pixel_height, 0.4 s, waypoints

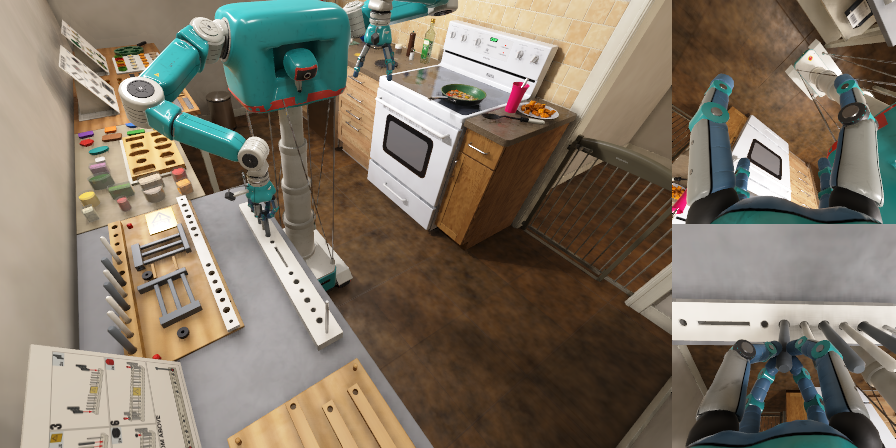R -204 643 712, 0 100 0, 23 0 97, 11, tips 0 -12 122, 13 0 122, 0 12 122, -12 0 122. L 131 318 1046, 0 100 0, -84 0 -54, 126, tips 0 73 123, 73 0 123, 0 -73 123, -73 0 123. Base. Camera 764, 2 69 72, 100 -3 0

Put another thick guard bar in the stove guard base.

R264214119500500500511t500493500i507500500m500507500r493500500 L374069445500500500500 B500500500
